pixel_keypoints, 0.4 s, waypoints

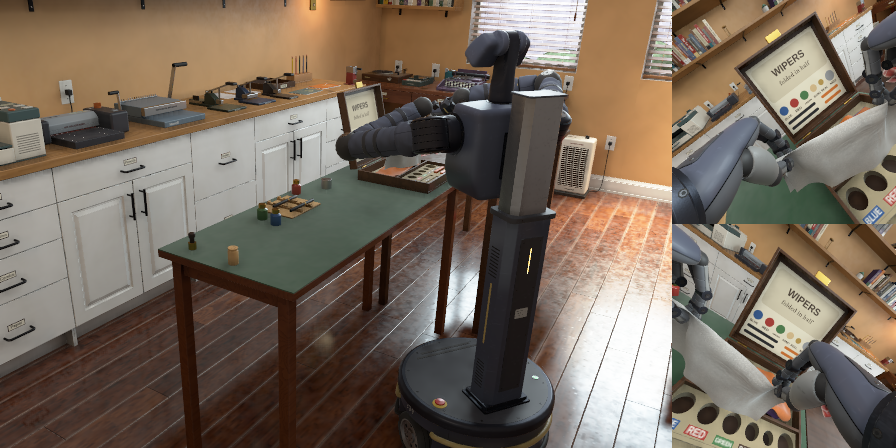R 334 -362 2411, -30 85 42, -79 -47 39, 0, tips 14 38 124, 23 47 125, 7 48 126, -10 42 56, -22 42 51. L 217 -315 2280, -13 77 62, 67 53 -53, 0, tips 17 -42 123, 22 -56 125, 8 -53 124, -10 -43 56, -22 -42 51. Base. Camera 1510, 3 -93 -37

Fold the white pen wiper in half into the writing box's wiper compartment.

R588321516578363516574360516t504528487i495487494m497485490r500500500l501499500 L559332515555375514549370516t502476489i499514495m498511494r500500499l500500500 B500500500
